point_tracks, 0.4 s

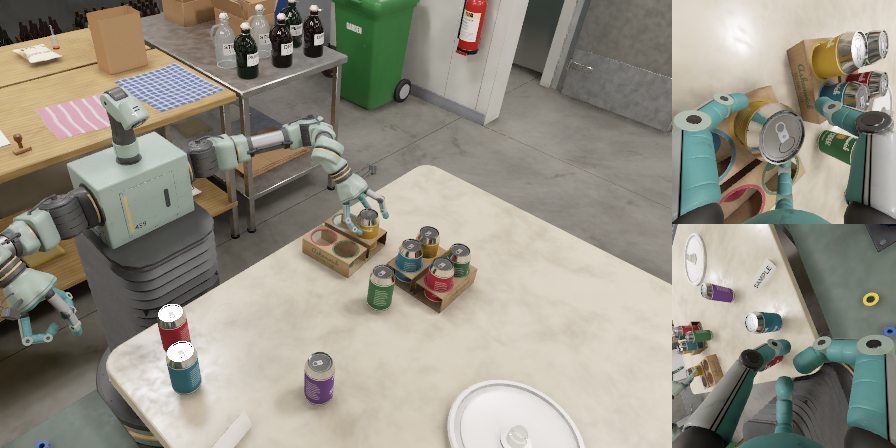R -514 209 1071, 57 73 38, -78 34 53, 10, tips 0 1 147, 17 10 108, -16 10 108. L 105 -14 1596, 55 78 29, 73 -27 -63, 87, tips 0 47 146, 47 -26 146, -48 -26 146. Base. Camera 2012, 5 -78 -63
0: (25.6, 287.4, 1.026)
1: (77.6, 327.4, 1.063)
2: (69.6, 330.9, 1.079)
3: (0.000, 0.001, 0.147)
4: (0.017, 0.010, 0.108)
5: (-0.016, 0.010, 0.108)
10: (348.9, 185.3, 1.561)
11: (385.4, 213.1, 1.562)
12: (357.3, 223.2, 1.630)
13: (0.000, 0.047, 0.146)
14: (0.047, -0.026, 0.146)
15: (-0.048, -0.026, 0.146)
base: (0.000, 0.000, 0.000)

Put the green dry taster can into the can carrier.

0: (25.6, 287.5, 1.026)
1: (77.7, 327.4, 1.063)
2: (69.7, 331.0, 1.079)
3: (0.000, 0.001, 0.146)
10: (344.5, 178.1, 1.553)
11: (381.1, 206.2, 1.555)
12: (352.5, 216.5, 1.624)
13: (0.000, 0.053, 0.146)
14: (0.046, -0.027, 0.146)
15: (-0.046, -0.026, 0.146)
